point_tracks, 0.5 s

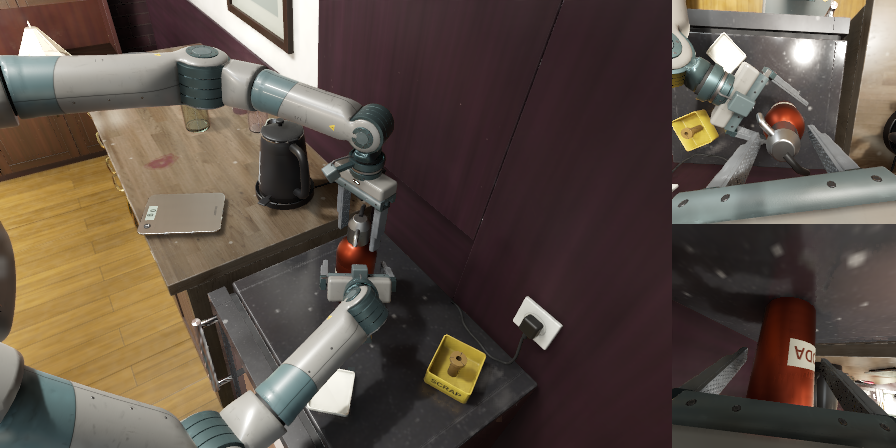R 45 103 1024, -2 -21 98, -100 -3 -3, 128. L 50 20 934, -4 74 67, -69 -51 51, 85. Base. Camera 855, 4 -74 -68
0: (357.2, 283.1, 0.906)
1: (384.1, 266.7, 1.026)
2: (322.8, 265.0, 1.022)
10: (362.5, 188.9, 0.853)
11: (340.9, 220.3, 0.960)
12: (375.4, 244.9, 0.907)
base: (0.000, 0.000, 0.000)

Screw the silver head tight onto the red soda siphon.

0: (358.8, 286.1, 0.881)
1: (385.6, 268.7, 1.001)
2: (322.7, 267.5, 0.995)
10: (363.7, 177.9, 0.836)
11: (341.8, 211.0, 0.943)
12: (376.5, 235.8, 0.890)
